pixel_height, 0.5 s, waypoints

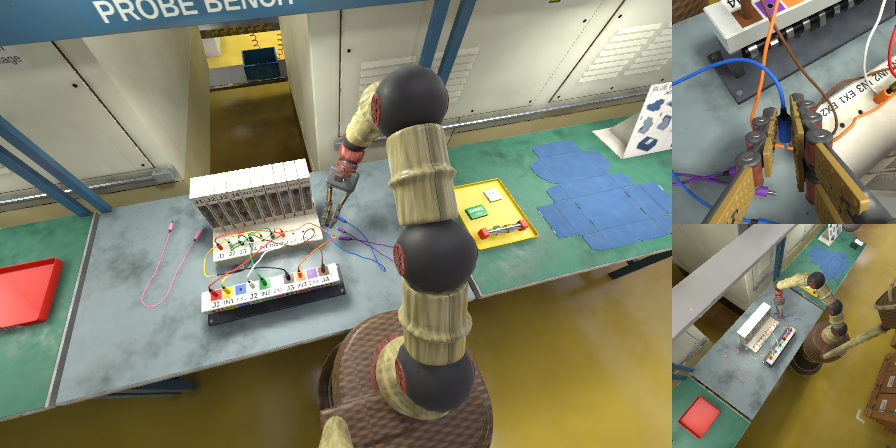R -23 778 478, -31 73 -60, -93 -12 33, 12. Base. Camera 923, 0 86 52, 100 0 0

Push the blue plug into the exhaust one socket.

R306222147463563517495 B500500500
